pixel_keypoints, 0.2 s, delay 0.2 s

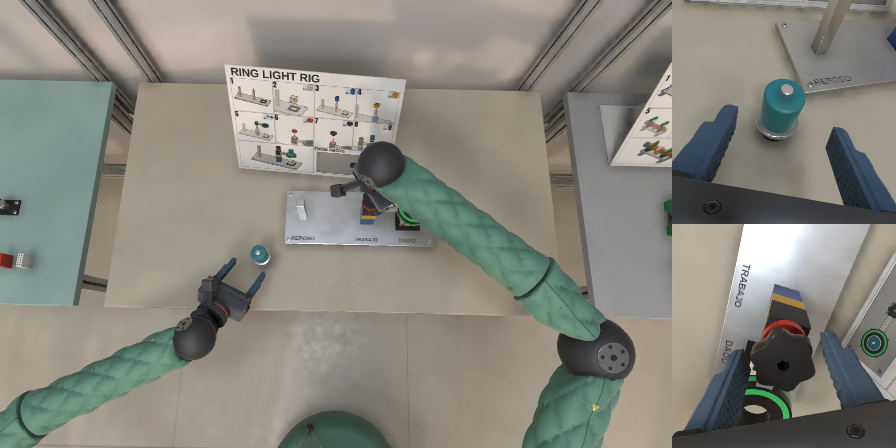R 83 -57 977, 0 25 97, -50 -84 21, 56. L -216 113 1012, 36 -58 73, 90 42 -11, 70. Base. Camera 1106, 1 -25 -97

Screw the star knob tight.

R539436501542466507527457494 L382621500 B500500500
